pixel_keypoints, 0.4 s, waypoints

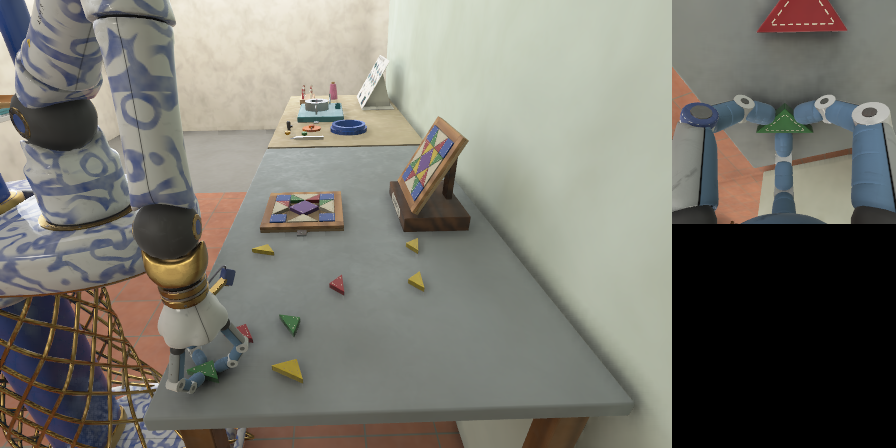R -196 225 560, 2 87 48, 67 35 -65, 21, tips 0 -18 133, 16 10 133, -16 9 134. Base. Camera 470, -1 -87 -49

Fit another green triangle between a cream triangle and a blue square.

R355625497368707489375722506t500500499i497498497m504498497 B500500500
